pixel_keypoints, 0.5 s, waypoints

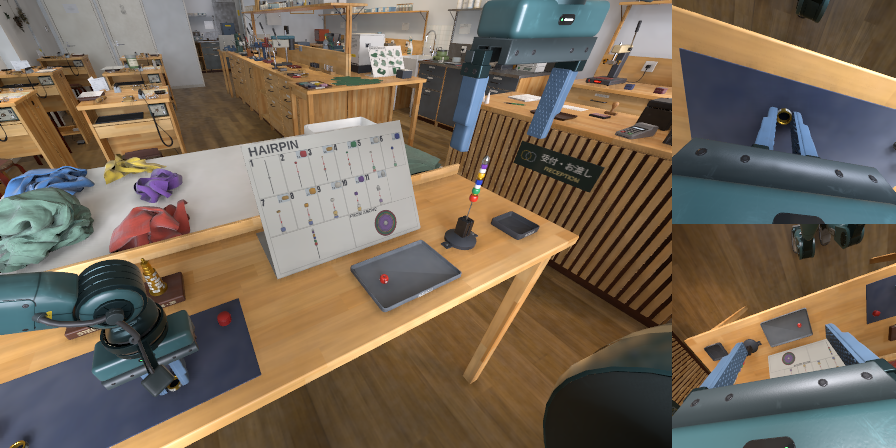R 195 -107 328, 0 81 59, -93 21 -29, 110. L -260 248 446, -1 81 59, -87 29 -41, 20. Base. Camera 476, 0 -81 -59

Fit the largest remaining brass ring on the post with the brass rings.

R709167500 L298639471318717479340701472 B500500500
